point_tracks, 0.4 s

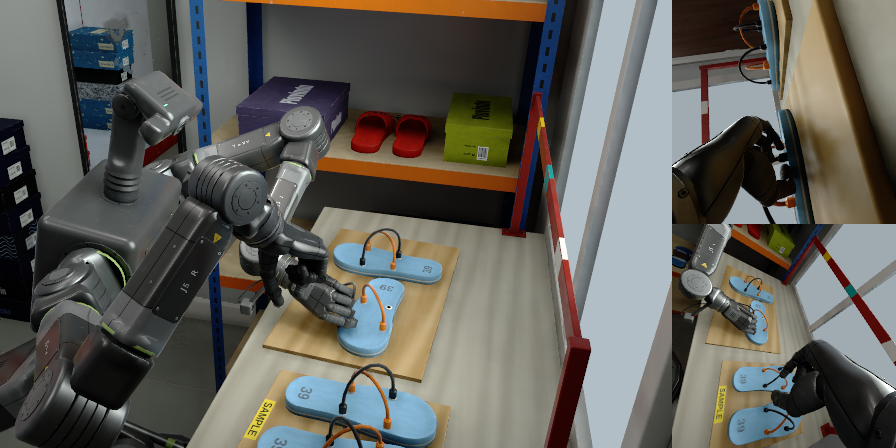R -66 98 928, -3 89 45, 73 -29 62, 10, tips 15 29 124, 15 65 125, 6 44 74, -10 41 66, -22 39 59. L 34 178 1264, 81 38 45, -34 -33 88, 12, tips 16 -28 106, 17 -66 108, 6 -44 68, -10 -41 59, -22 -40 53. Base. Camera 766, 3 -89 -45
0: (288.0, 216.2, 0.874)
1: (279.6, 296.2, 0.919)
2: (296.3, 288.4, 0.938)
3: (0.015, 0.029, 0.124)
4: (0.015, 0.065, 0.125)
5: (0.006, 0.044, 0.074)
6: (-0.010, 0.041, 0.066)
7: (-0.022, 0.039, 0.059)
10: (300.6, 295.2, 1.210)
11: (349.5, 311.9, 1.278)
12: (355.6, 319.3, 1.250)
13: (0.016, -0.028, 0.106)
14: (0.017, -0.066, 0.108)
15: (0.006, -0.044, 0.068)
16: (-0.010, -0.041, 0.059)
17: (-0.022, -0.040, 0.053)
base: (0.000, 0.000, 0.000)

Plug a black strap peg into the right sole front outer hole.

0: (288.1, 216.5, 0.874)
1: (279.7, 296.4, 0.919)
2: (296.4, 288.6, 0.938)
6: (-0.010, 0.040, 0.065)
7: (-0.021, 0.040, 0.059)
10: (300.7, 294.7, 1.208)
11: (349.6, 310.8, 1.277)
12: (355.5, 318.5, 1.250)
13: (0.018, -0.028, 0.106)
14: (0.018, -0.066, 0.108)
15: (0.006, -0.044, 0.073)
16: (-0.010, -0.041, 0.063)
17: (-0.020, -0.039, 0.058)
